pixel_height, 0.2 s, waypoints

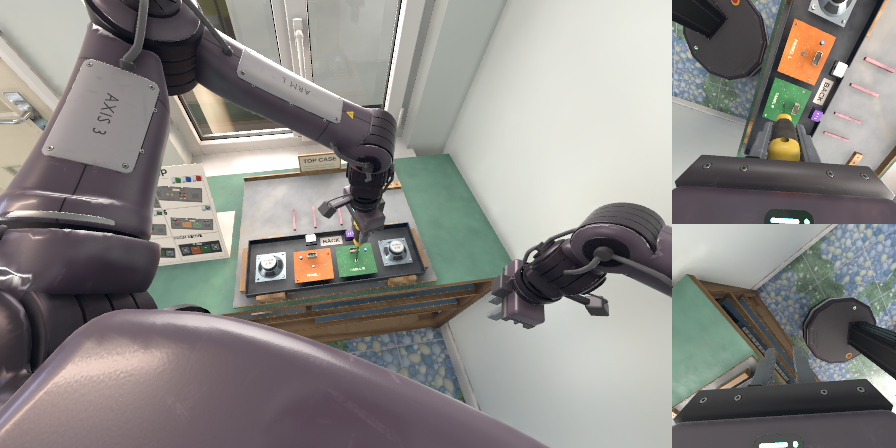R 342 556 165, 0 100 1, -37 0 -93, 25. L 57 529 342, 0 100 0, -39 0 92, 31. Base. Head 22 55. Camera 733, 0 82 57, 100 0 0

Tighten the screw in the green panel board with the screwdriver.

R494307177 L358232201501558500469 B500500500
